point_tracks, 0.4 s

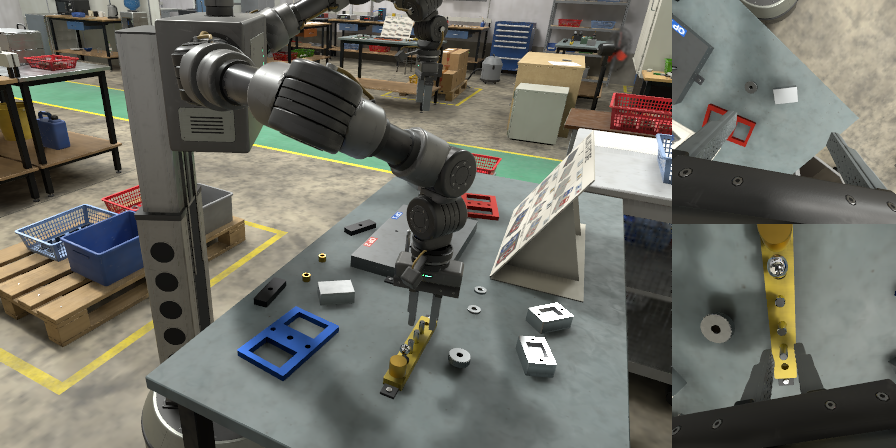R 155 172 868, -3 90 43, -95 -16 26, 26. L 262 -367 1457, -3 90 44, 0 -44 90, 110. Base. Camera 1422, 3 -90 -44
0: (429.2, 261.0, 0.816)
1: (434.2, 321.5, 0.862)
2: (408.9, 316.1, 0.875)
10: (426.2, 59.7, 1.405)
11: (418.3, 96.9, 1.516)
12: (425.4, 106.0, 1.399)
base: (0.000, 0.000, 0.000)

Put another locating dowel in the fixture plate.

0: (428.8, 265.3, 0.820)
1: (433.9, 325.2, 0.866)
2: (408.7, 319.8, 0.878)
10: (426.2, 59.6, 1.405)
11: (418.3, 96.9, 1.516)
12: (425.4, 106.0, 1.399)
